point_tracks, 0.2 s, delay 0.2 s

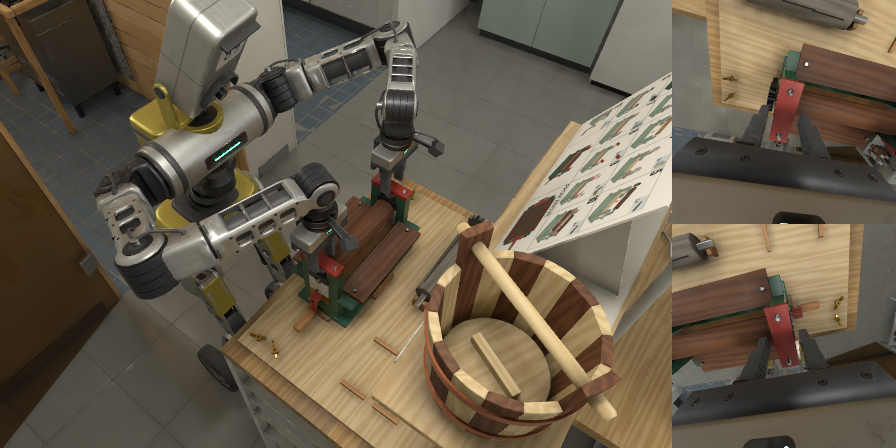R -28 66 998, 2 62 79, -60 63 -48, 41. L 124 -93 1118, 2 62 79, -62 63 -48, 41. Base. Camera 1932, -2 -62 -79
0: (317.9, 218.5, 0.904)
1: (330.3, 246.3, 1.013)
2: (311.1, 267.0, 0.983)
10: (395.2, 140.4, 1.023)
11: (383.3, 189.1, 1.103)
12: (398.9, 172.7, 1.133)
base: (0.000, 0.000, 0.000)

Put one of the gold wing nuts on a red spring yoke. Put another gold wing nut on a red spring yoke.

0: (293.3, 224.0, 0.884)
1: (307.9, 252.8, 0.991)
2: (289.3, 272.1, 0.965)
10: (398.5, 120.7, 1.046)
11: (390.6, 170.6, 1.124)
12: (397.9, 153.6, 1.157)
